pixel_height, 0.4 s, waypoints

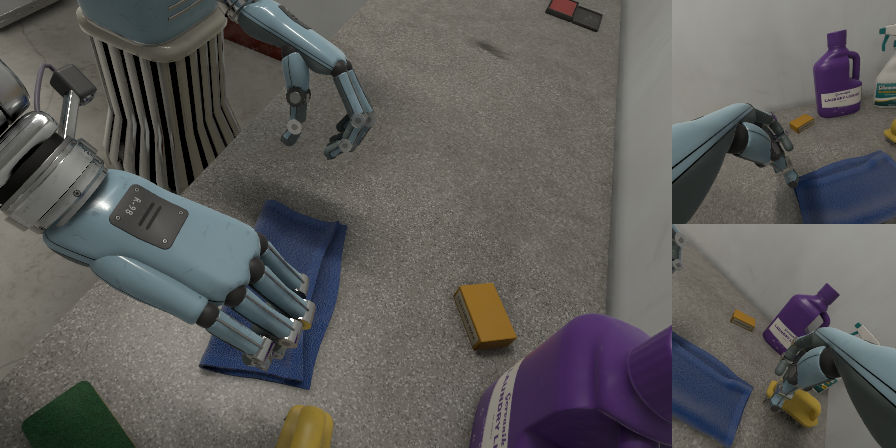R -33 366 188, 0 100 0, 98 0 -20, 35, tips 16 63 127, 25 115 127, 6 115 128, -11 116 122, -28 118 106. L 26 366 419, -9 90 -44, -98 0 21, 36, tips 16 -63 127, 25 -115 127, 6 -115 127, -11 -116 122, -28 -118 107. Camera 518, 12 78 62, 99 -15 0

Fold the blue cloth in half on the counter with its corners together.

R227306157500499501499t500500501i500500500m500500500r500500500l500500500 L307133157500500500501t500500500i500500500m500500500r500500500l500500500
